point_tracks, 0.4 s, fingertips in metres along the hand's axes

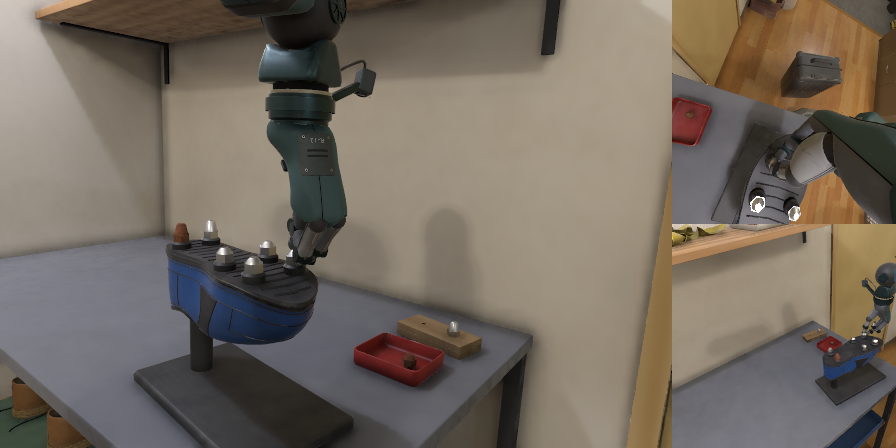R -39 27 507, -28 68 68, 32 73 -60, 0, tips 15 35 124, 16 56 125, 7 44 69. Base. Camera 328, 4 -98 -17
0: (329.0, 163.0, 0.426)
1: (296.0, 241.4, 0.513)
2: (301.0, 255.7, 0.501)
3 thumb: (0.015, 0.035, 0.124)
4 index: (0.016, 0.056, 0.125)
5 middle: (0.007, 0.044, 0.069)
base: (0.000, 0.000, 0.000)

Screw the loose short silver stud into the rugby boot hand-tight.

0: (272.1, 162.5, 0.421)
1: (294.2, 242.2, 0.515)
2: (290.0, 256.4, 0.501)
3 thumb: (0.015, 0.038, 0.123)
4 index: (0.017, 0.052, 0.123)
5 middle: (0.007, 0.044, 0.070)
base: (0.000, 0.000, 0.001)
